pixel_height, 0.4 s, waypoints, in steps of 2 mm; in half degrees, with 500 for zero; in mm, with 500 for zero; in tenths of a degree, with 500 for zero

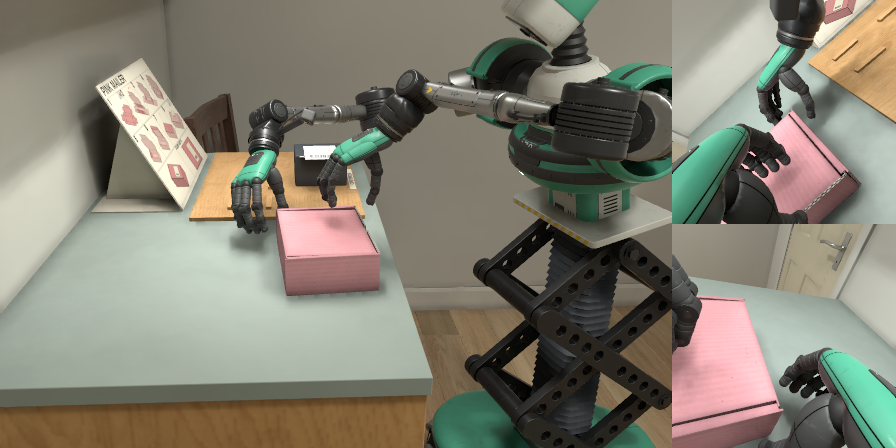R -115 451 1167, 28 92 -26, -47 -11 -87, 61, tips 15 9 125, 20 84 125, 4 85 125, -13 86 122, -28 87 109. L 31 394 1136, -3 100 0, 100 3 -1, 52, tips 15 -14 124, 22 -80 126, 4 -80 125, -13 -80 122, -28 -83 109. Base. Camera 1347, 0 36 93, 100 -1 0

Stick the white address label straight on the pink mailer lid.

R271219448500501501499t500500500i500500500m500500500r500500500l501500500 L351196477500500501501t500500500i500500500m500500500r500500500l500500500 B500500500
